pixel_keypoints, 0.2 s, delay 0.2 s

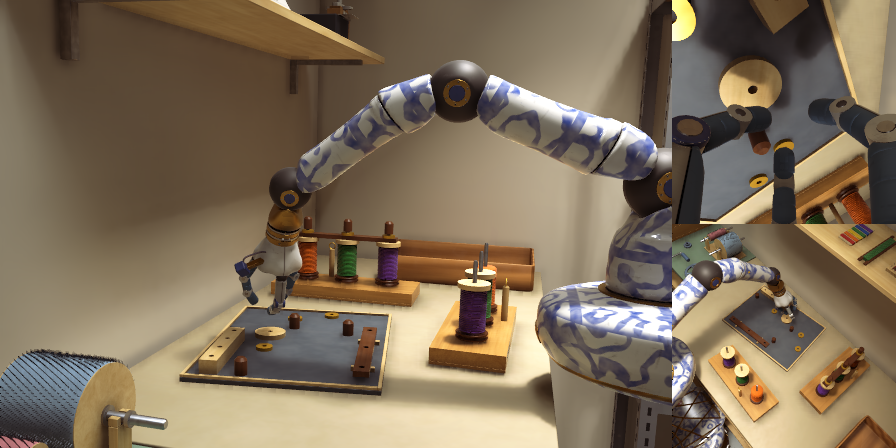R -127 149 1299, -20 84 51, -31 -55 78, 36, tips 0 -19 144, 25 15 147, -26 15 147. Base. Camera 1189, 2 -99 -14

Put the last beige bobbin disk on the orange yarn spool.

R440528511435630483432598509t500478502i510506500m490506500 B500500500
